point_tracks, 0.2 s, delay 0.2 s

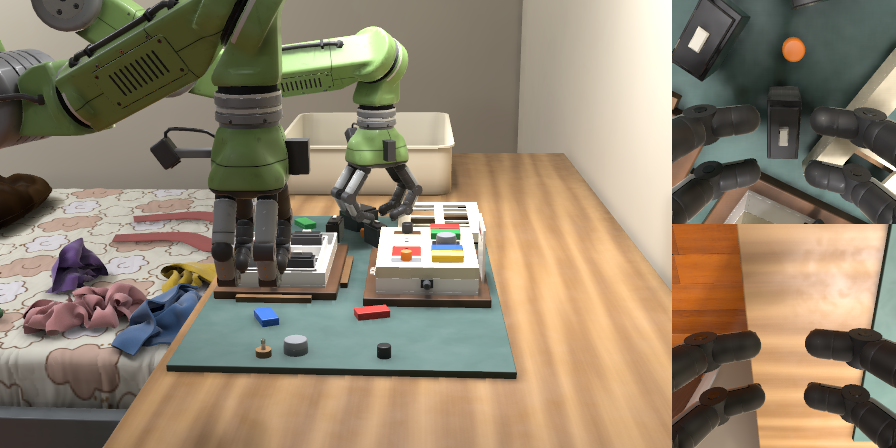R -74 54 861, 2 96 27, 8 -27 96, 24, tips 18 -20 130, 18 20 130, -18 20 131, -18 -20 131. L 64 -5 1445, 2 96 27, 90 -13 42, 27, tips 18 21 131, 18 -21 130, -18 -22 130, -18 21 130. Base. Camera 430, -2 -96 -27
0: (249.8, 154.1, 0.828)
1: (251.7, 288.2, 0.840)
2: (259.4, 272.9, 0.881)
3: (0.018, -0.020, 0.130)
4: (0.018, 0.020, 0.130)
5: (-0.018, 0.020, 0.131)
6: (-0.018, -0.020, 0.131)
10: (375.5, 144.3, 1.412)
11: (388.8, 217.8, 1.454)
12: (362.6, 221.7, 1.435)
13: (0.018, 0.021, 0.131)
14: (0.018, -0.021, 0.130)
15: (-0.018, -0.022, 0.130)
16: (-0.018, 0.021, 0.130)
base: (0.000, 0.000, 0.000)

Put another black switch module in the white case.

0: (250.2, 154.4, 0.828)
1: (252.0, 288.5, 0.840)
2: (259.7, 273.1, 0.881)
10: (375.4, 153.5, 1.416)
11: (388.9, 226.4, 1.458)
12: (362.6, 230.5, 1.439)
14: (0.018, -0.022, 0.130)
